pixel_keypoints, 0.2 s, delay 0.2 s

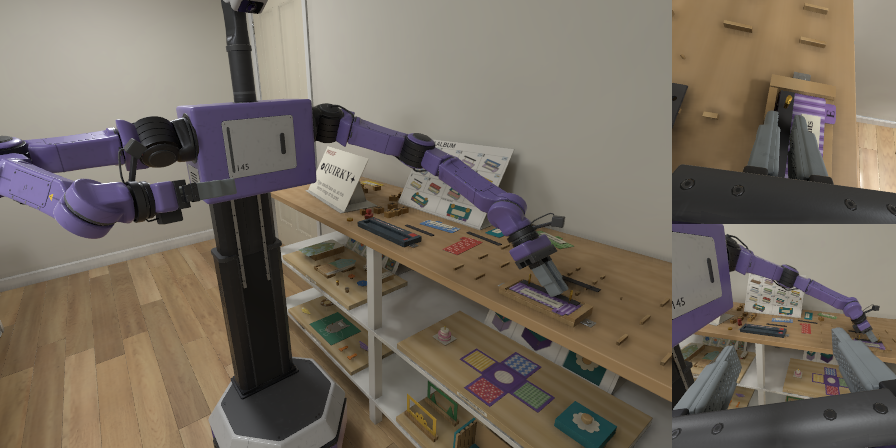R -231 -67 715, 72 -21 66, 68 0 -73, 94. L 510 149 857, 42 86 -30, -83 23 -51, 15. Base. Camera 505, -5 -93 -35

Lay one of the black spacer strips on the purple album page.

R315462500 L689529501716598506720594497 B500500500
